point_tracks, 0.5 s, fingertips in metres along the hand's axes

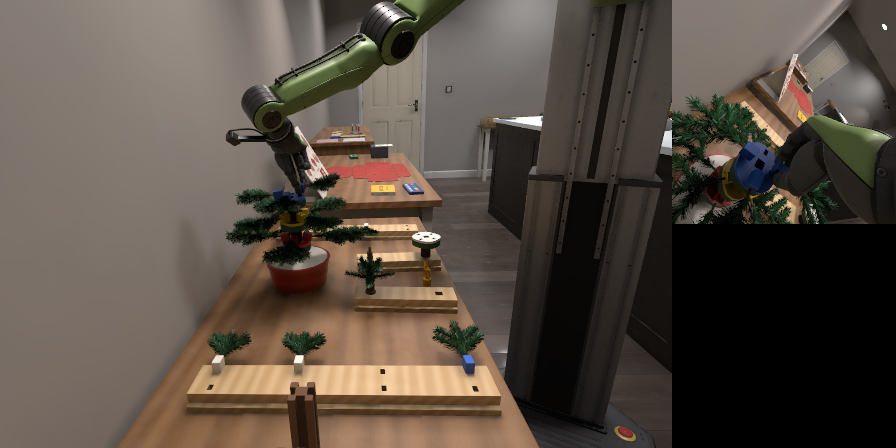R -87 -91 871, 29 86 41, 6 -44 89, 9, tips 15 35 124, 24 58 125, 6 58 125, -10 42 56. Base. Camera 1170, -5 -94 -32
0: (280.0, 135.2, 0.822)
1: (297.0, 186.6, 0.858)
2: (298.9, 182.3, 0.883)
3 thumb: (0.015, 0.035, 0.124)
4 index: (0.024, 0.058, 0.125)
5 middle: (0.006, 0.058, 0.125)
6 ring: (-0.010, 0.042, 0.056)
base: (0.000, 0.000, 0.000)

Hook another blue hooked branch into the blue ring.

0: (281.4, 139.3, 0.826)
1: (298.3, 189.6, 0.866)
2: (299.6, 186.6, 0.883)
3 thumb: (0.017, 0.054, 0.116)
4 index: (0.022, 0.049, 0.121)
5 middle: (0.005, 0.049, 0.121)
